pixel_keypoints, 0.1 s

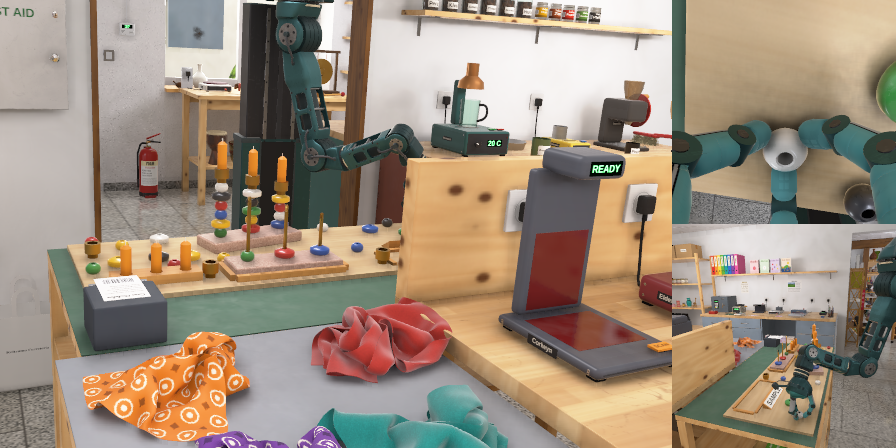R 225 -3 2007, -7 97 25, -99 -3 -16, 24, tips 0 -19 152, 17 10 152, -19 11 152. Base. Camera 525, 6 -96 -26

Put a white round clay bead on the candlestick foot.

R584432499584495498575495500t500512495i486493493m516491492 B500500500
